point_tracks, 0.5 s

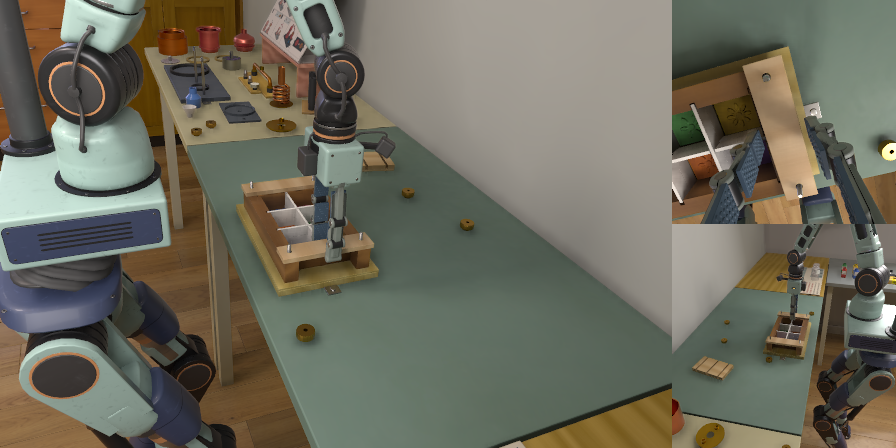R -15 25 905, -7 85 52, 38 50 -78, 50. Base. Camera 564, 6 -86 -51
0: (330.3, 172.7, 0.843)
1: (318.1, 227.5, 0.932)
2: (333.6, 249.7, 0.878)
base: (0.000, 0.000, 0.000)

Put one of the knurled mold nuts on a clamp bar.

0: (355.0, 143.0, 0.842)
1: (340.8, 201.8, 0.928)
2: (357.2, 220.1, 0.879)
